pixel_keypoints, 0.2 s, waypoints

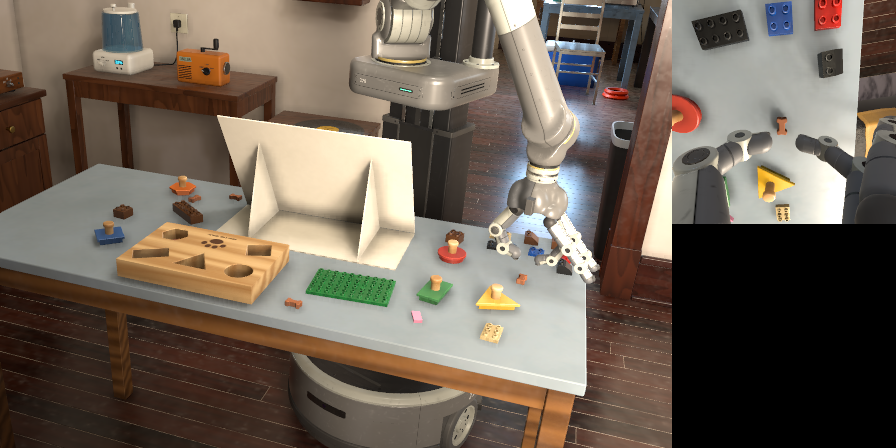R 385 72 1414, -4 91 41, 87 24 -44, 27, tips 0 -26 158, 30 122 160, 0 24 160, -30 125 157. Camera 677, 5 -91 -41

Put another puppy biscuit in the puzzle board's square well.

R696487508674563508699573506t500500500i500504496m500500500r500500500
